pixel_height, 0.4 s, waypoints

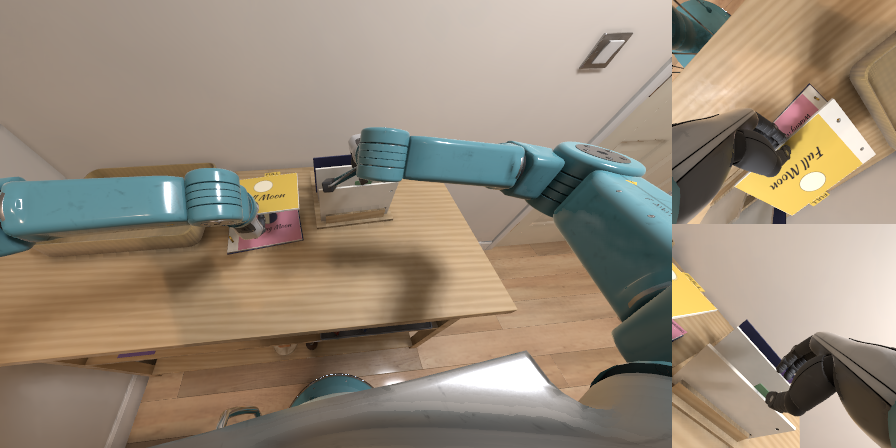R 60 343 429, 13 94 31, -14 -30 94, 31, tips 15 23 124, 21 70 125, 4 70 126. L -195 386 357, -13 35 93, -10 -93 34, 0, tips 19 -57 115, 22 -68 128, 4 -70 125. Base. Head -11 52. Camera 548, 0 79 62, 100 0 0

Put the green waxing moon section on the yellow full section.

R360171205500500500501t500500500i501501500m500500500 L254218108500493501500t502488492i499512497m500505499 B500500500
